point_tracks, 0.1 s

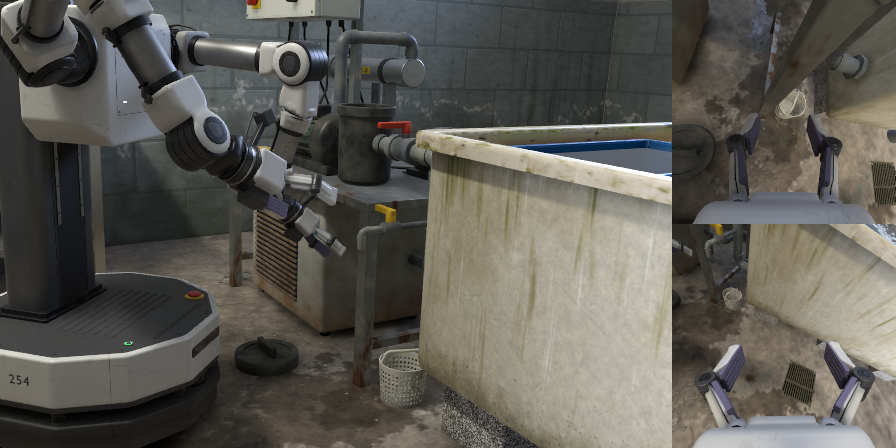R -41 -29 1087, 67 39 64, 73 -18 -66, 96. L -10 67 1734, 67 64 36, 54 -9 -84, 60. Camera 863, 4 -97 -24
0: (251.0, 171.0, 1.010)
1: (282.9, 211.7, 1.125)
2: (335.8, 196.8, 1.049)
10: (297.5, 218.7, 1.690)
11: (339.8, 248.9, 1.701)
12: (322.6, 250.9, 1.767)

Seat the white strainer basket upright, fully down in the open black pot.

0: (250.9, 186.8, 1.016)
1: (282.7, 225.8, 1.131)
2: (335.3, 211.8, 1.055)
10: (297.4, 228.1, 1.696)
11: (339.6, 258.3, 1.706)
12: (322.4, 259.9, 1.772)
